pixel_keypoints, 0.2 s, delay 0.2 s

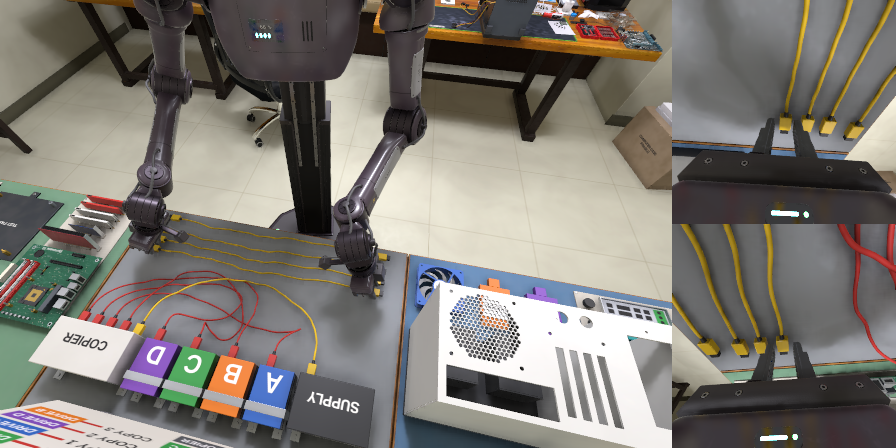R -520 60 883, -39 46 80, -21 80 -57, 26. L 96 171 813, 28 60 75, 21 -80 56, 26. Base. Camera 1540, 1 -58 -82

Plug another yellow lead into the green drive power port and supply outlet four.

R316504512322528503318536519 L526565513536593502535603521 B500500500
